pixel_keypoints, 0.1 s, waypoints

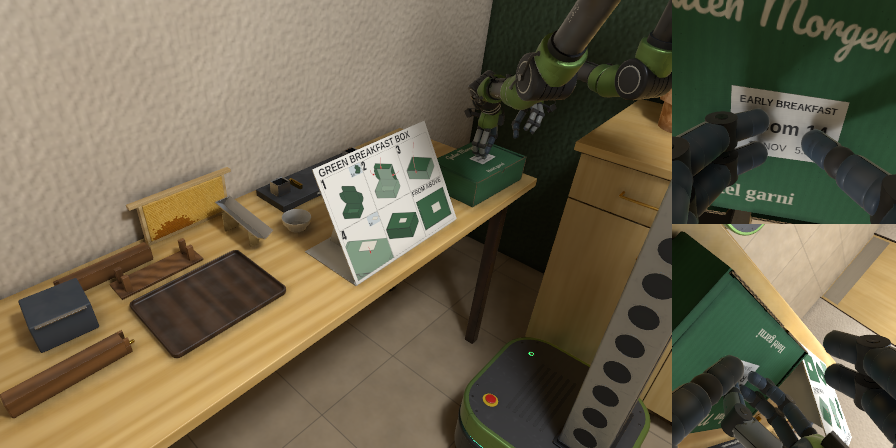R 595 -297 1542, -33 92 -21, 27 -12 -96, 50, tips 0 -34 145, 12 33 147, -12 33 146. L 476 -232 1559, -1 84 55, 69 -39 61, 20, tips 0 20 145, 12 -18 146, -12 -17 147. Base. Camera 794, 0 -83 -56

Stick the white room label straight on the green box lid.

R694311499678364499692355499t500500500i500500500m500500500 L656336504651387501646391505t500499500i500500500m500500500 B500500500
